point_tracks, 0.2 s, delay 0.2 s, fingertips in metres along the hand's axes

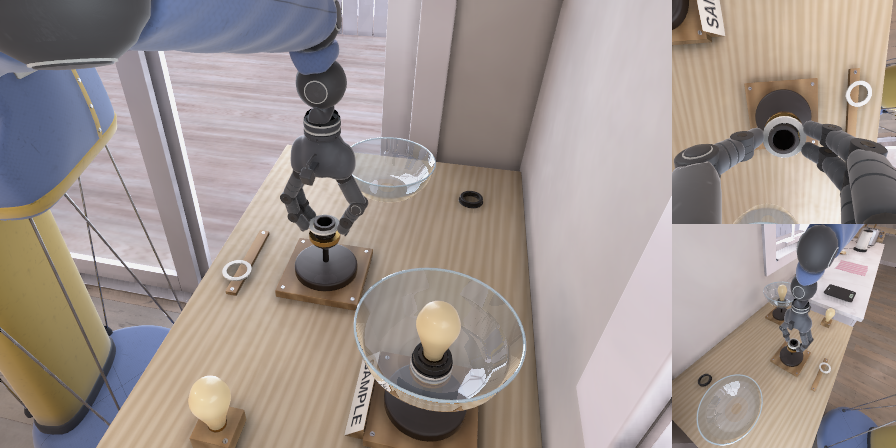R -21 -7 921, 0 78 63, -93 -23 29, 49, tips 0 -37 177, 15 34 178, -15 34 178. Base. Camera 713, -1 -78 -63
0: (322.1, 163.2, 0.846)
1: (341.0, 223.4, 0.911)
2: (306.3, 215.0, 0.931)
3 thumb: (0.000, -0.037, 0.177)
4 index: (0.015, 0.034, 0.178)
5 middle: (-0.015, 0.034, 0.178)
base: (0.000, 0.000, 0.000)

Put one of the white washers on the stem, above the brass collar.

0: (322.6, 170.6, 0.856)
1: (337.5, 228.7, 0.923)
2: (310.5, 222.1, 0.939)
3 thumb: (0.000, -0.030, 0.175)
4 index: (0.015, 0.028, 0.177)
5 middle: (-0.015, 0.029, 0.177)
